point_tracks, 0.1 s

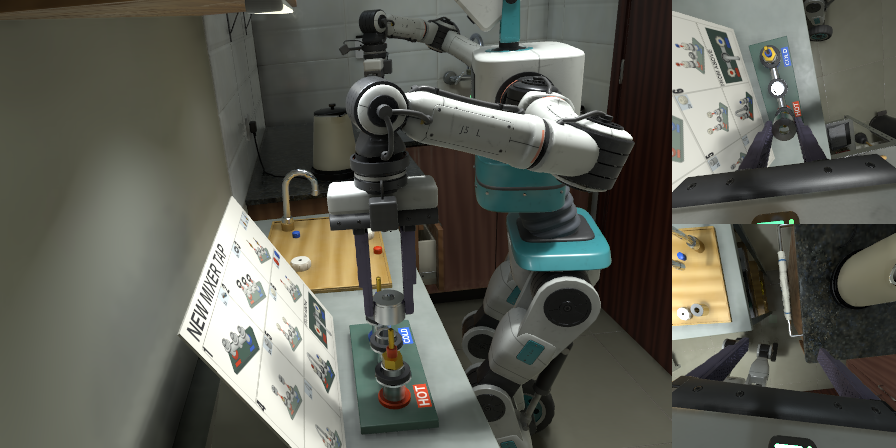R 122 -305 1523, 9 92 37, 20 -38 90, 128. L 69 105 698, 9 92 37, 99 -7 -8, 40. Base. Camera 1367, -9 -92 -37
0: (375.0, 73.9, 1.478)
1: (373.9, 122.3, 1.456)
2: (380.6, 111.8, 1.589)
10: (382.3, 218.0, 0.653)
11: (410.7, 301.0, 0.696)
12: (364.8, 303.6, 0.701)
base: (0.000, 0.000, 0.000)

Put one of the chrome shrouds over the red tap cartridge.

0: (375.0, 73.8, 1.478)
1: (373.9, 122.2, 1.456)
2: (380.6, 111.8, 1.589)
10: (385.2, 237.2, 0.653)
11: (410.4, 319.4, 0.696)
12: (368.3, 321.3, 0.700)
